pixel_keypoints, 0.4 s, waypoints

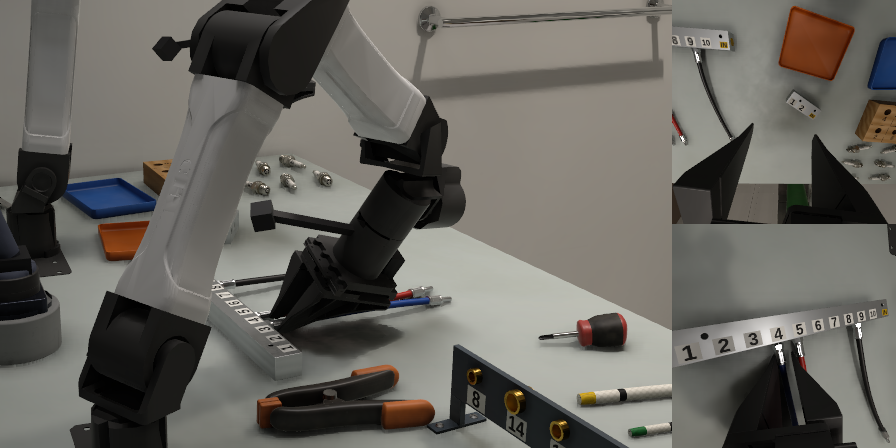R -58 100 1202, -50 75 44, -41 -65 64, 19. L -136 -119 1450, -3 95 31, -34 -30 89, 75. Camera 1278, 2 -95 -30

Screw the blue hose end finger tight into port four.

R512552484448657504442632491 L394224500
